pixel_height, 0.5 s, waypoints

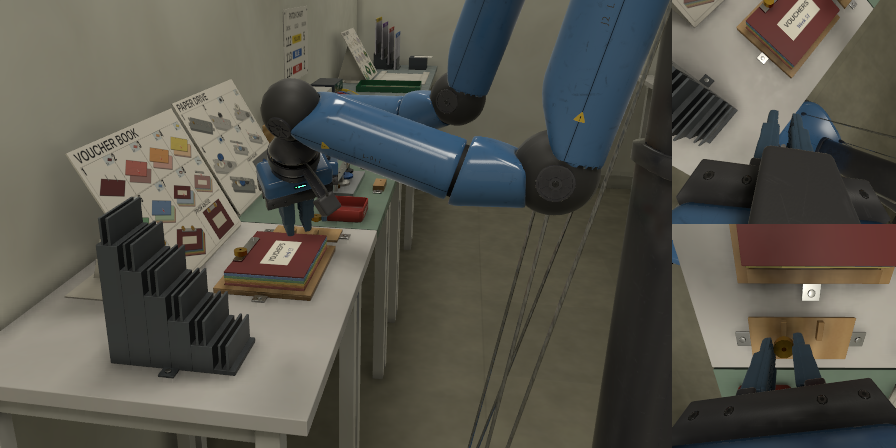R -43 479 1392, 0 100 1, -100 0 -1, 24. L -58 339 950, -2 85 53, 93 -18 31, 16. Base. Camera 533, 0 34 94, 100 0 0

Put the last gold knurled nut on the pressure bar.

R270215079499433500476 L296221194 B500500500
